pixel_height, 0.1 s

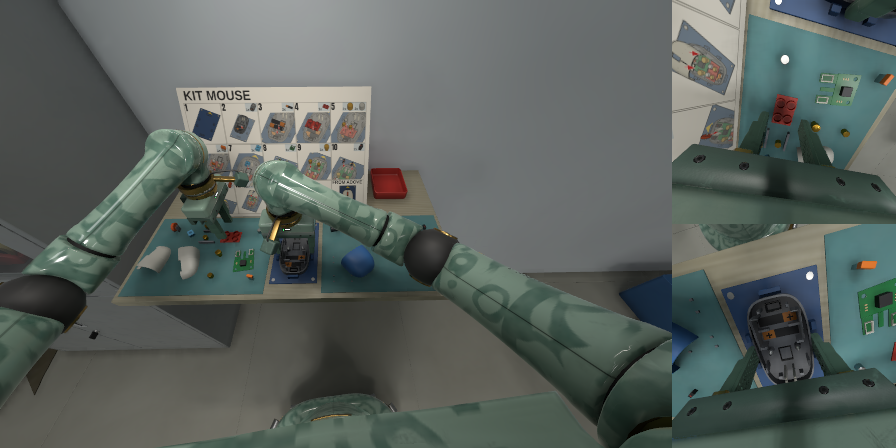R -100 466 304, 0 100 1, -100 0 -2, 71. L -280 438 350, 0 100 -1, 2 -1 -100, 42. Base. Head -6 51. Camera 486, 0 77 63, 100 0 0

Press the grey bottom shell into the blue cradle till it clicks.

R294247021499500500490 L223225047 B500500500
